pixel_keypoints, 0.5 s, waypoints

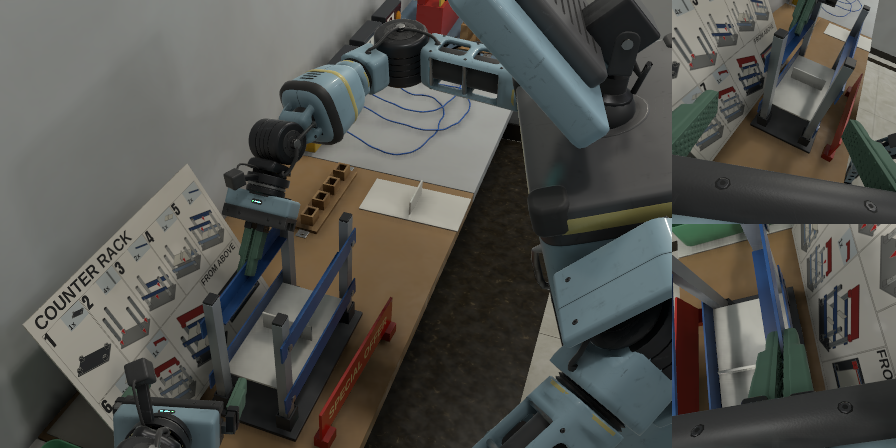R -142 70 1182, -23 97 1, -93 -23 30, 3. L -178 201 910, 7 -25 97, 100 5 -6, 110. Base. Camera 986, -1 -78 -62

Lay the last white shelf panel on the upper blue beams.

R428456501423570498399560504 L328817500 B500500500
